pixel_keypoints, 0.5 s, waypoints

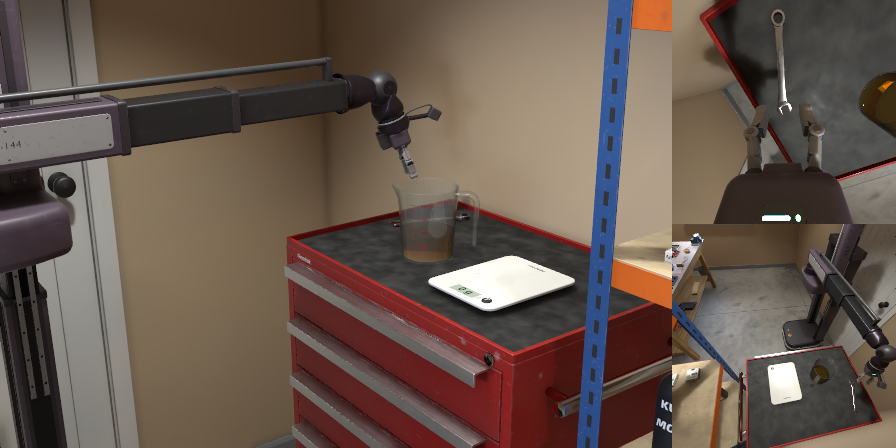R 162 -116 1899, 36 87 35, 17 30 -94, 34. Camera 614, -3 -95 -31

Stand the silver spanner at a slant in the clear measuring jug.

R555405516571471516577482516
